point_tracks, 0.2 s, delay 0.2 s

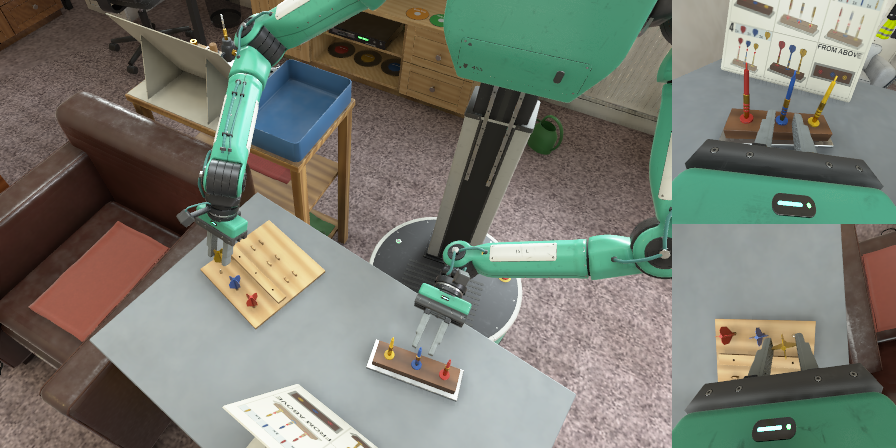R -269 73 1089, -20 79 58, -82 -46 35, 33. L 186 256 993, -46 84 -30, -88 -38 29, 26. Base. Camera 1012, 0 -60 -80
0: (221.2, 212.6, 1.020)
1: (226.8, 260.0, 1.080)
2: (209.9, 249.0, 1.098)
10: (445.5, 294.4, 1.028)
11: (413.3, 340.0, 0.999)
12: (433.6, 349.8, 0.986)
base: (0.000, 0.000, 0.000)

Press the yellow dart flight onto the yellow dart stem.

0: (253.0, 222.3, 0.965)
1: (263.5, 268.3, 1.033)
2: (244.7, 263.9, 1.040)
10: (445.6, 294.6, 1.028)
11: (413.4, 340.2, 0.999)
12: (433.7, 350.0, 0.986)
